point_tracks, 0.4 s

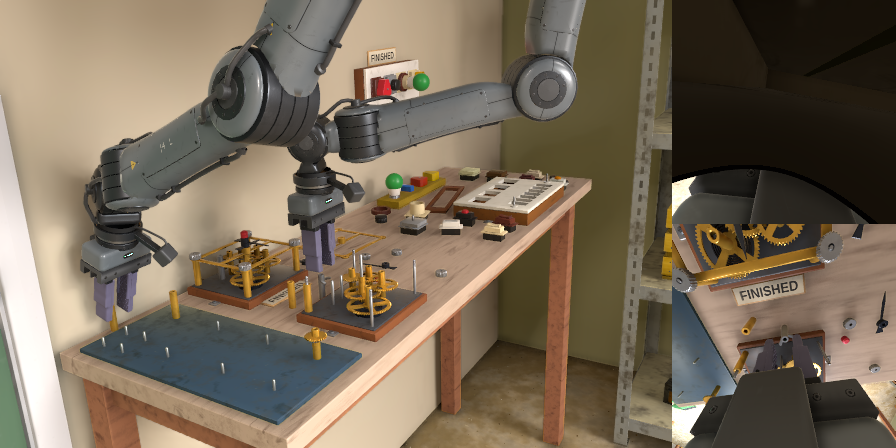R -27 62 1129, 6 95 30, 56 -28 78, 26. L -351 131 1061, -19 88 45, 56 -28 78, 29. Base. Camera 455, -6 -95 -30
0: (314.5, 190.8, 1.093)
1: (311.4, 264.1, 1.111)
2: (326.9, 255.4, 1.146)
10: (116.7, 240.0, 1.007)
11: (126.1, 299.7, 1.080)
12: (100.7, 311.3, 1.042)
base: (0.000, 0.000, 0.000)

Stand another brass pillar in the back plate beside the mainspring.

0: (314.5, 190.8, 1.093)
1: (311.4, 264.1, 1.111)
2: (327.0, 255.4, 1.146)
10: (117.1, 241.5, 1.008)
11: (119.1, 304.4, 1.070)
12: (108.7, 309.2, 1.054)
